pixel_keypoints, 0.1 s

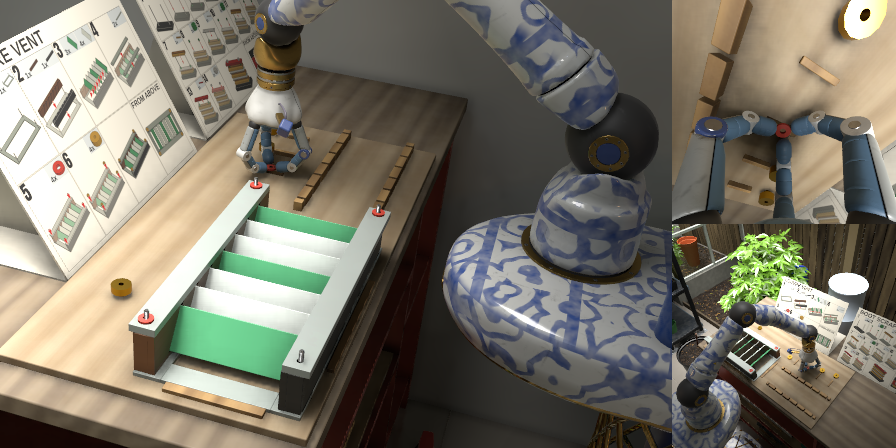R -108 -91 1481, -9 86 51, -96 -22 19, 19, tips 0 -18 132, 16 8 133, -15 9 132. Camera 707, 9 -85 -51

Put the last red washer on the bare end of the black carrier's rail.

R438317500442420501425414500t500505500i495498500m504498500
